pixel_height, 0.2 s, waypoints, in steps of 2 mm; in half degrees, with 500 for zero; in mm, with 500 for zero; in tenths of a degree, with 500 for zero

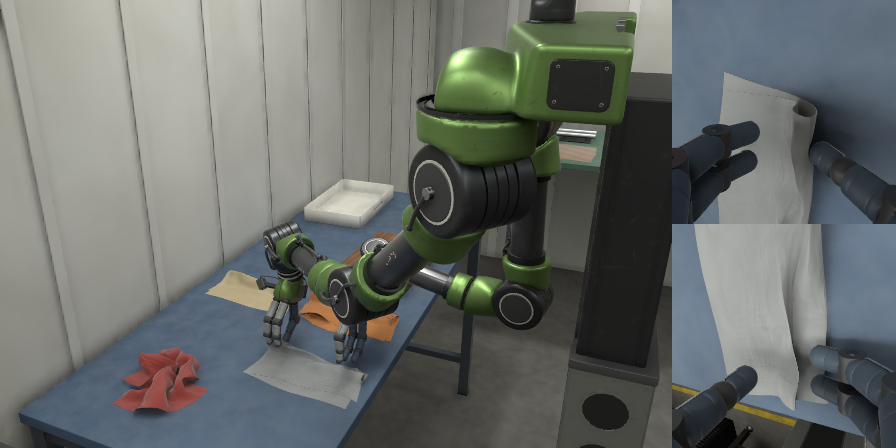R 12 783 1160, -21 88 -42, 40 47 79, 37, tips 0 -28 145, 12 26 147, -12 26 146. L -138 785 1235, -20 89 -40, 40 45 80, 36, tips 0 27 145, 12 -26 147, -12 -26 147. Base. Camera 1690, 0 38 93, 100 1 0

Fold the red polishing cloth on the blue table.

R346348459500500500500t500500500i500501500m500500500 L281332457500500500500t500500500i500499500m500500500 B500500500
